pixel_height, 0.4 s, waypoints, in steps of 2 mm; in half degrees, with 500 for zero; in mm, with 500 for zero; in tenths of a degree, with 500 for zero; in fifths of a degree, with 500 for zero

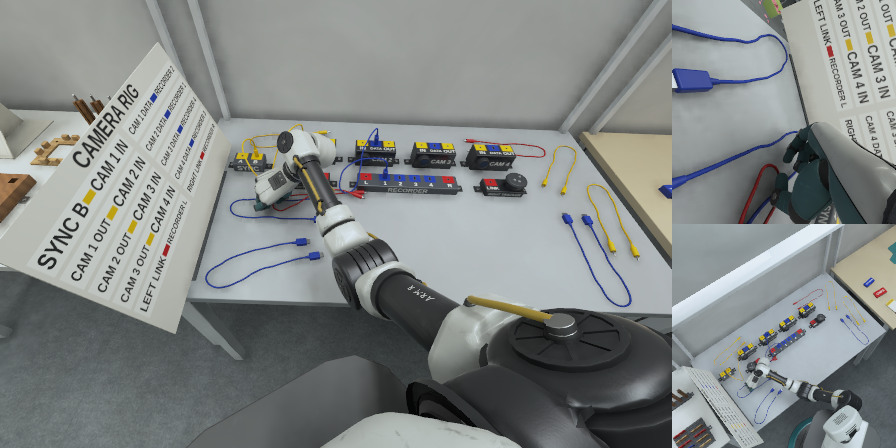R -157 614 528, -23 91 35, -83 0 -55, 6, tips 18 32 106, 18 62 108, 6 44 74, -10 40 66, -21 39 60. Base. Head -29 50. Camera 1403, 2 80 60, 100 -3 0

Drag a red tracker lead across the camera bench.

R272207387500502500500t500500500i500500500m500500499r500500500l500501500 B500500500
